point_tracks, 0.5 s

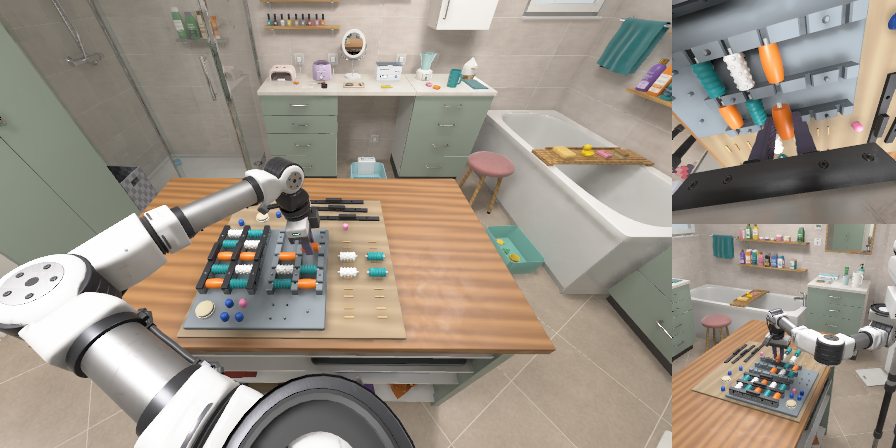R -71 59 659, 16 71 69, 0 -70 72, 24. Base. Camera 589, 0 -71 -70
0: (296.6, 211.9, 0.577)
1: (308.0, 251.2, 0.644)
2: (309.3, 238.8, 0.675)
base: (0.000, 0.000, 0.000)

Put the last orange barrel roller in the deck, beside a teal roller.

0: (296.5, 214.5, 0.582)
1: (308.1, 249.8, 0.658)
2: (308.7, 244.1, 0.672)
